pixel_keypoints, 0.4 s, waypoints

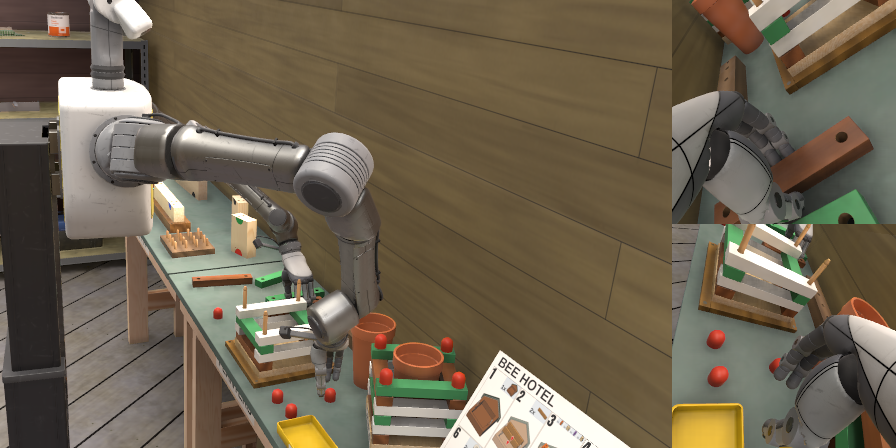R -30 329 1533, -7 94 32, 8 -32 94, 41, tips 14 22 134, 25 79 135, 7 79 135, -11 80 132. L -120 230 2088, -7 94 32, -53 -31 79, 36, tips 14 -25 134, 25 -77 135, 6 -77 135, -11 -77 131. Camera 926, 7 -94 -33

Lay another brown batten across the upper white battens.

R488657500483744502486724498t500500500i500500500m500500500 L459562500453615499461625502t500500500i500502500m500500500r500501500
